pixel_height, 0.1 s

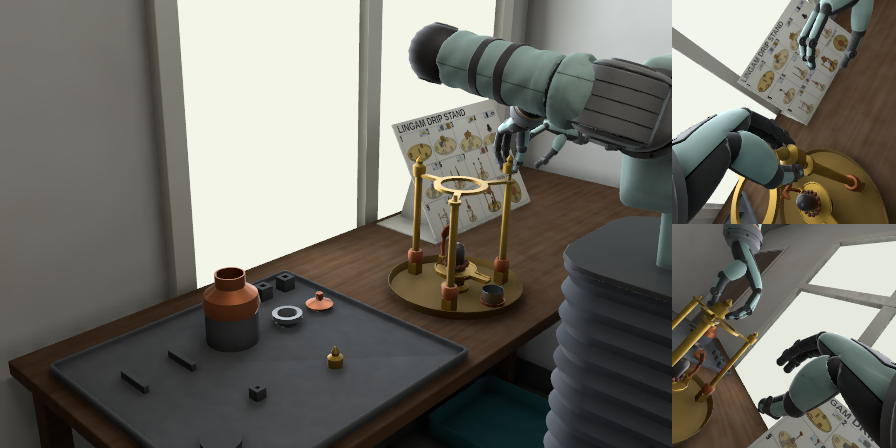R 424 457 1605, -67 71 -21, -72 -70 -7, 44, tips 12 11 105, 20 68 106, 6 67 105. L 347 437 1461, 0 100 0, 43 0 -90, 19, tips 12 -23 104, 20 -55 105, 6 -55 105. Base. Camera 698, 0 36 93, 100 0 0

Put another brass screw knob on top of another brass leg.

R530154241t500500500i500500500 L509165259500500500485t500487496i499507498m500505498 B500500500
